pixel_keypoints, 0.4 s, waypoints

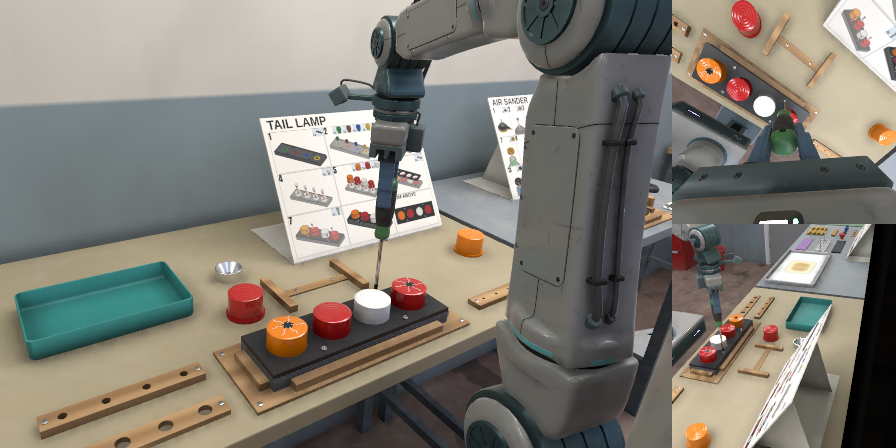R 78 -45 801, -6 91 41, 26 -38 89, 31. Base. Camera 1351, 6 -92 -40

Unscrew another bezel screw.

R555341500541457524553456476 B500500500
